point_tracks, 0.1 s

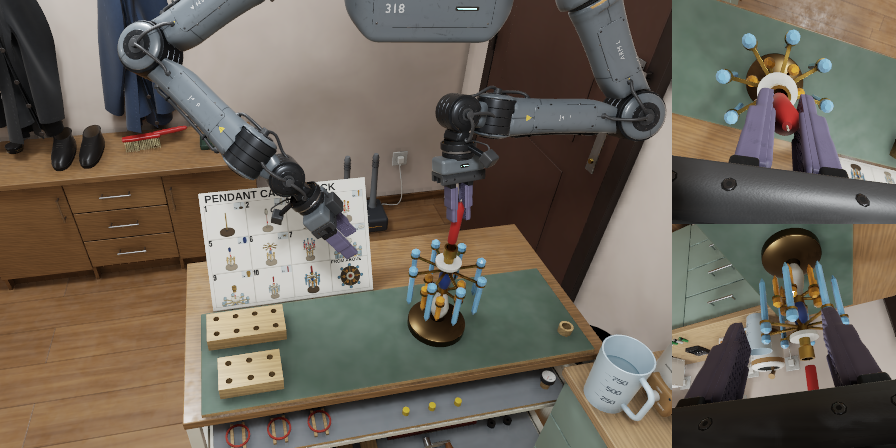R 26 35 1101, 60 62 51, -2 -63 78, 60. L 253 -21 1082, 8 94 34, -95 17 -25, 19. Base. Camera 1016, 2 -78 -63
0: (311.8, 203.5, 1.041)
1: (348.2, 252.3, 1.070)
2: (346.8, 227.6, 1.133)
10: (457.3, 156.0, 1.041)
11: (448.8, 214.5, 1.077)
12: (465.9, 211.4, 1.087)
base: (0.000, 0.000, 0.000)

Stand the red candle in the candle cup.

10: (457.0, 157.5, 1.044)
11: (451.0, 215.5, 1.080)
12: (463.9, 213.1, 1.087)
